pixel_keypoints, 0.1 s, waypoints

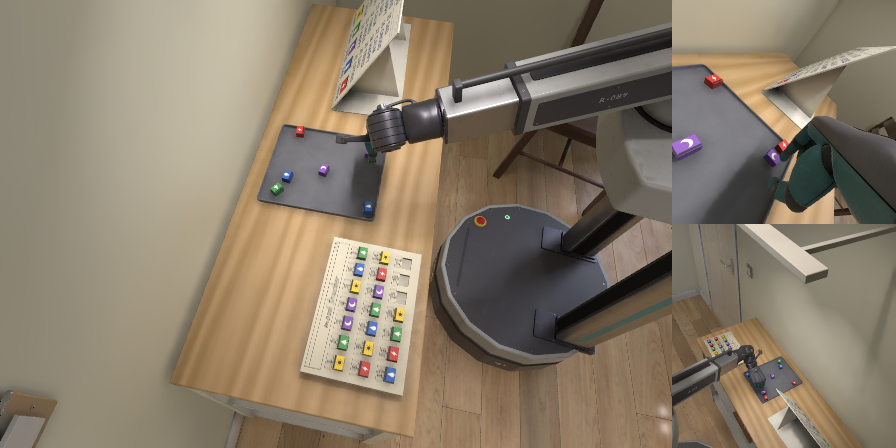R 88 -175 1008, -1 49 87, 9 -87 49, 10, tips 15 27 122, 15 68 122, 6 36 87, -8 31 78, -18 32 70. Base. Camera 855, 1 -49 -87

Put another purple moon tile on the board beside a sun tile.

R538335515533395513534378516t500500500i500500500m500500499r500500499l501500500 B499500500
